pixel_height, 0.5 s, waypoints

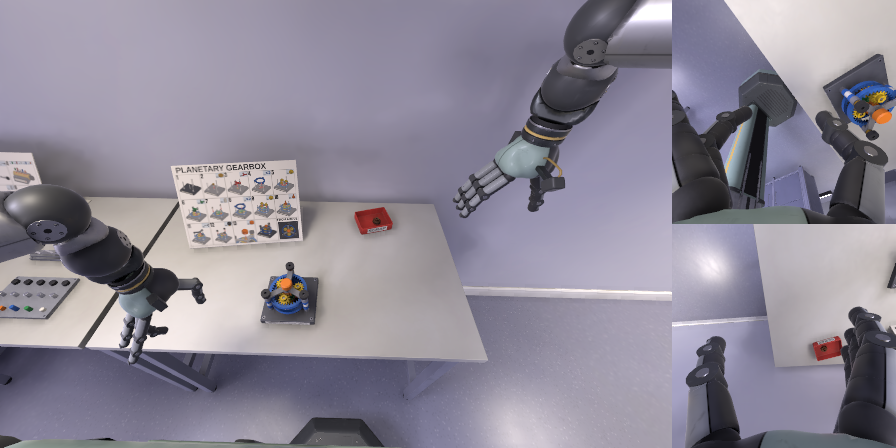R 337 351 386, 0 100 0, -100 0 2, 126, tips 0 -75 145, 23 74 147, 0 74 147, -23 74 147. L -338 533 232, 7 100 2, 65 -6 75, 69, tips 0 44 145, 23 -103 129, 0 -42 146, -23 -103 129. Base. Camera 748, 0 73 68, 100 0 0

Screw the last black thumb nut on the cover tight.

R497203397i500500500m500500500 L174315217500502500501t500500500i500501500m500500500r500500500 B500500500
